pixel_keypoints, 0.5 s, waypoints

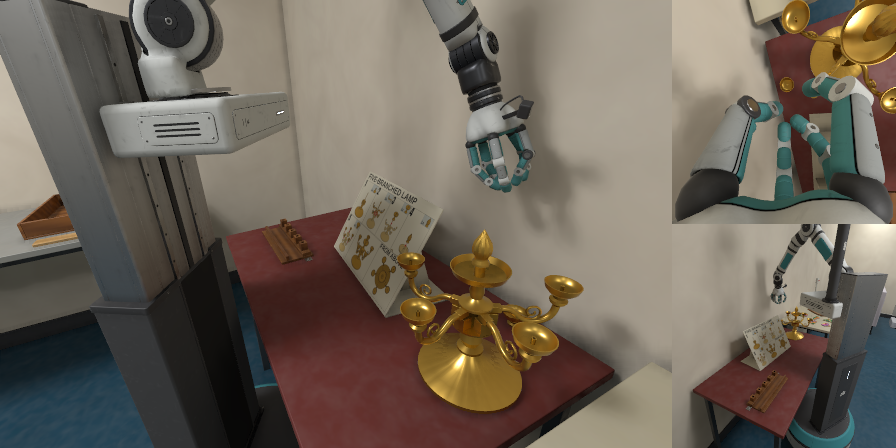R 338 -86 639, 31 94 12, -64 12 76, 16, tips 0 -16 146, 45 -14 147, 9 13 146, -9 13 147, -45 -14 147. Base. Camera 544, -7 -92 -40

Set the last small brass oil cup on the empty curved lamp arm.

R649482637668552663654555639t500500500i500500500m500500500r500500500l500500500 B500500500
